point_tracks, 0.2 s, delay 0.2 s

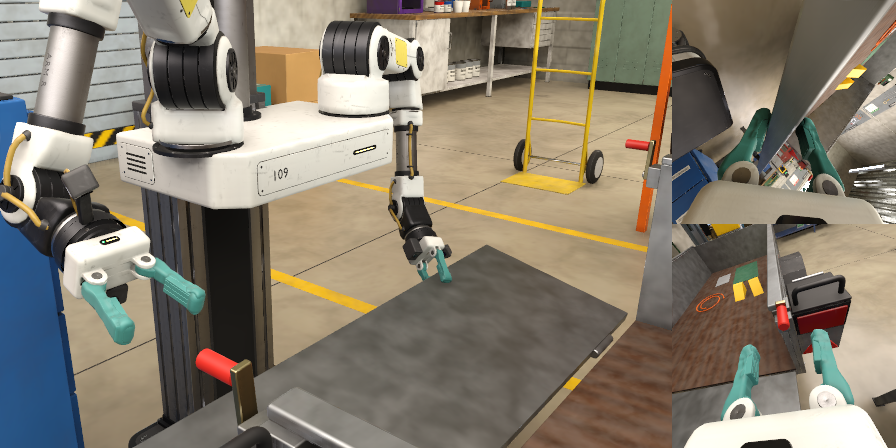R -155 75 584, 72 53 -46, -65 25 -72, 58. L 208 118 1375, 27 80 -54, 48 -60 -64, 29. Camera 627, 0 -94 -33
0: (81.1, 235.7, 0.639)
1: (192.4, 295.1, 0.612)
2: (116.6, 326.1, 0.555)
10: (417.5, 233.6, 1.440)
11: (444.2, 274.4, 1.359)
12: (430.5, 287.4, 1.391)

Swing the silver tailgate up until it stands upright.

0: (80.4, 236.4, 0.639)
1: (191.6, 295.8, 0.612)
2: (115.8, 326.8, 0.555)
10: (440.3, 188.6, 1.378)
11: (461.7, 236.5, 1.313)
12: (454.9, 241.7, 1.326)
